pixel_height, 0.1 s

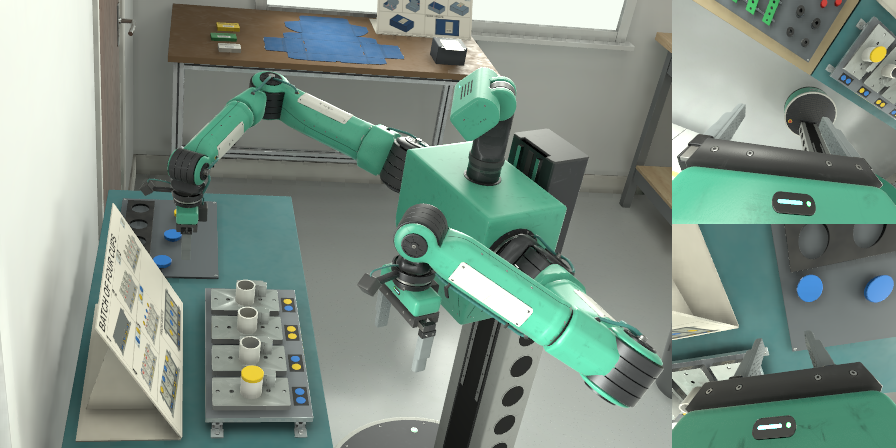R -217 1138 1733, 0 100 0, -13 0 99, 60. L 208 891 1139, 0 100 0, -45 0 89, 110. Camera 1228, 6 51 86, 99 -12 0

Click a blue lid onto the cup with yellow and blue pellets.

R170240082500500500500 L399340337500500500500
